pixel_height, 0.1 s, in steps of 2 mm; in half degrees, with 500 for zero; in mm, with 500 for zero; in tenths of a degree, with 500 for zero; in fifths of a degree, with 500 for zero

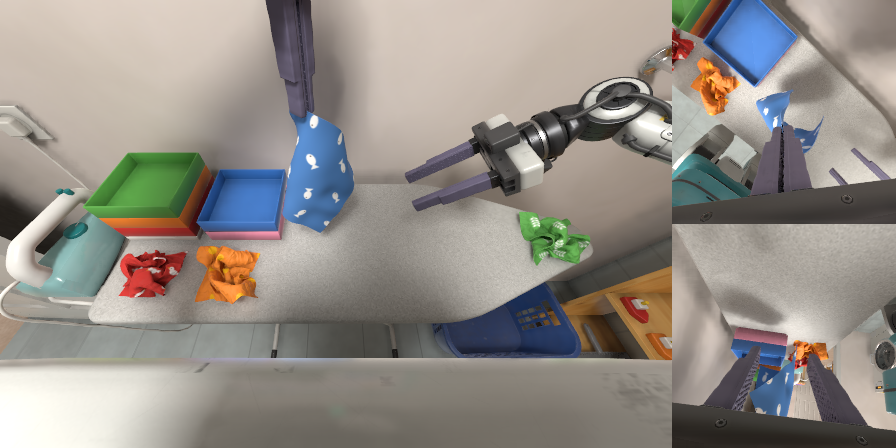R 152 308 297, -82 58 -1, 1 0 -100, 61. L -45 149 297, 0 100 0, 64 0 77, 2. Base. Head 0 55. Camera 1346, 0 82 57, 100 0 0

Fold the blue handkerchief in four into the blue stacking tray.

R415188519 L298103598500515500503 B500500500 E500500
